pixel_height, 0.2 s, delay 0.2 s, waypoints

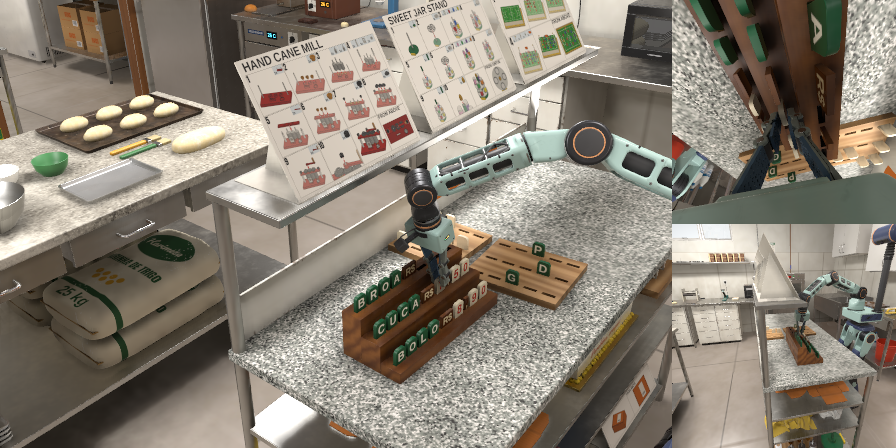R 216 928 1432, 21 95 22, -73 0 68, 14. Base. Camera 1046, -2 48 88, 100 4 0

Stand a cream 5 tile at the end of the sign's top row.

R439255168500499500500 B500500500
